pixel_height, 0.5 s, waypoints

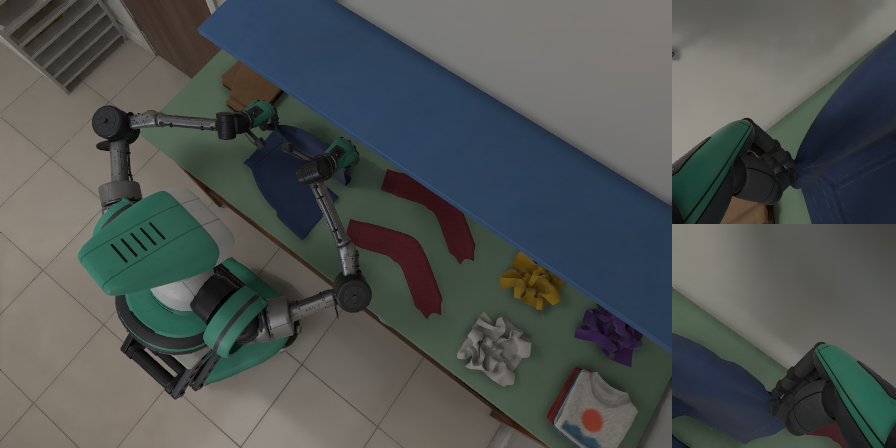R 13 1060 502, 12 98 15, 59 -20 78, 0, tips 16 31 124, 21 46 124, 4 44 124, -12 47 122, -28 49 110. L -210 1134 656, 12 98 15, -60 19 -77, 0, tips 19 -41 123, 22 -54 127, 5 -49 126, -12 -47 122, -27 -49 109. Base. Camera 1219, 0 96 27, 100 0 0

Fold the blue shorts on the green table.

R348148159500500500500t504541479i496479489m502491495l500500500 L279116084500500500500t502465480i497528486m500513492r500499500l500500500 B468501498
